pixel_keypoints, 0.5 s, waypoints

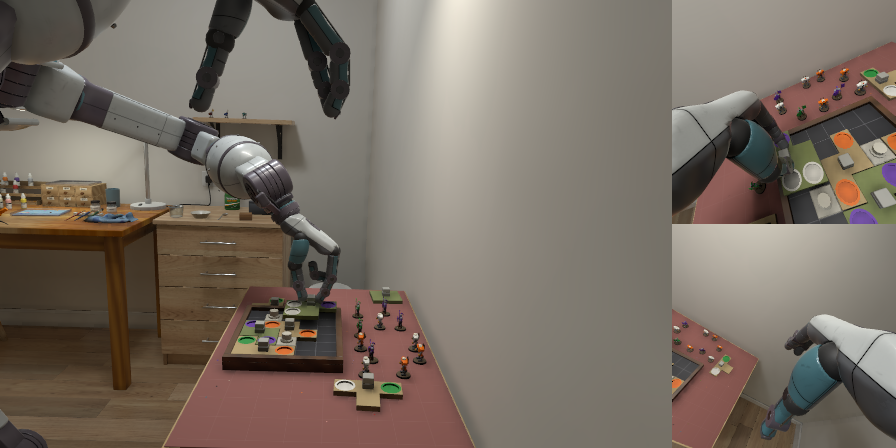R -76 -137 513, -3 98 19, 100 3 1, 119, tips 21 -14 152, 30 130 154, 6 130 155. L -49 146 985, -10 100 1, -99 -10 -7, 4, tips 21 -39 153, 24 -74 155, 9 -54 87. Base. Camera 1181, 3 -98 -19

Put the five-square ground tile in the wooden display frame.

R431140500 L481521504471605502479606502t500497499i500503499m499500500 B500500500
